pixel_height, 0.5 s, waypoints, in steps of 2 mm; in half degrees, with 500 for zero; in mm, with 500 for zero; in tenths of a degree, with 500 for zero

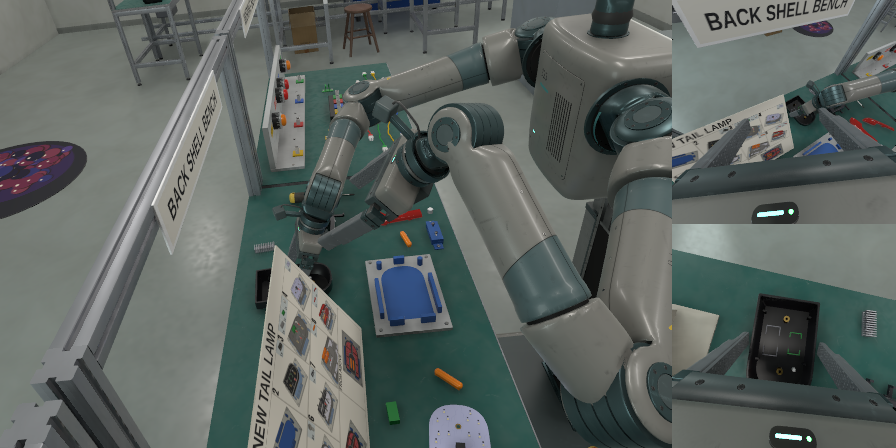R -188 816 876, -40 91 -4, -11 0 99, 128. L -30 452 640, -62 67 41, 39 -19 90, 128. Base. Camera 1705, -6 60 80, 100 10 0

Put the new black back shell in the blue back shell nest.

R291278445500500500488 L343209626500500500500 B500500500
